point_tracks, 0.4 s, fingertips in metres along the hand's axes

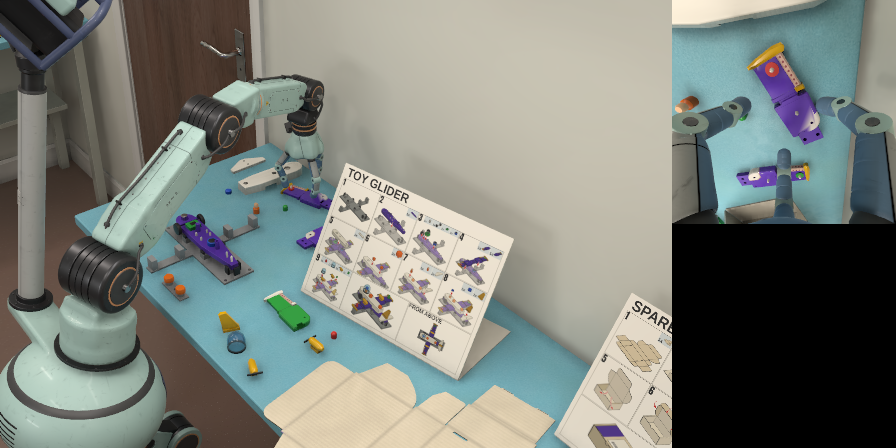R -77 -101 2311, -1 82 57, 100 4 -4, 78, tips 0 -47 147, 41 23 147, -41 24 147. Base. Camera 1300, 0 -82 -57
0: (303.5, 140.4, 2.243)
1: (284.3, 181.6, 2.313)
2: (323.6, 183.0, 2.310)
3 thumb: (0.000, -0.047, 0.147)
4 index: (0.041, 0.023, 0.147)
5 middle: (-0.041, 0.024, 0.147)
base: (0.000, 0.000, 0.000)

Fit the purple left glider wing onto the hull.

0: (303.5, 143.2, 2.250)
1: (284.8, 184.1, 2.322)
2: (324.1, 185.9, 2.315)
4 index: (0.041, 0.024, 0.147)
